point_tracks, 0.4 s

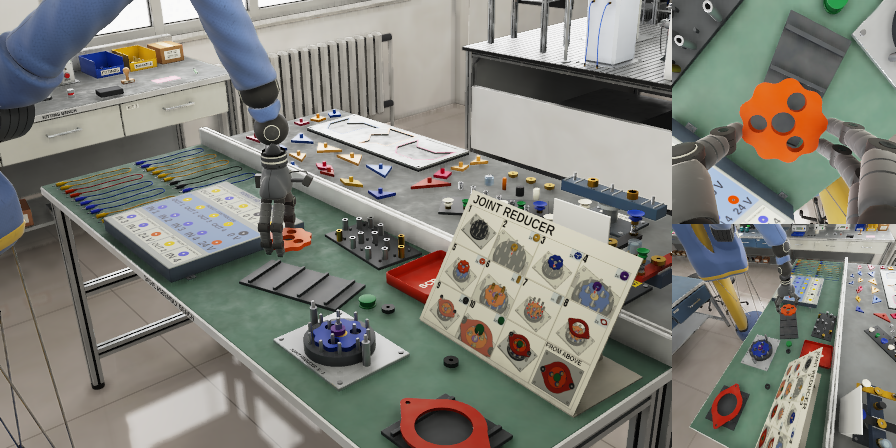R -127 28 1848, 6 91 42, -23 42 -88, 99, tips 0 -64 177, 15 62 178, -15 54 178. Base. Camera 905, -6 -91 -41
0: (276.2, 187.4, 1.798)
1: (288.3, 224.1, 1.900)
2: (273.3, 246.1, 1.796)
3: (0.000, -0.064, 0.177)
4: (0.015, 0.062, 0.178)
5: (-0.015, 0.054, 0.178)
base: (0.000, 0.000, 0.000)

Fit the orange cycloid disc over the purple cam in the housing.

0: (280.4, 188.5, 1.772)
1: (297.3, 227.7, 1.862)
2: (272.3, 245.8, 1.782)
3: (0.000, -0.052, 0.177)
4: (0.015, 0.053, 0.178)
5: (-0.015, 0.044, 0.178)
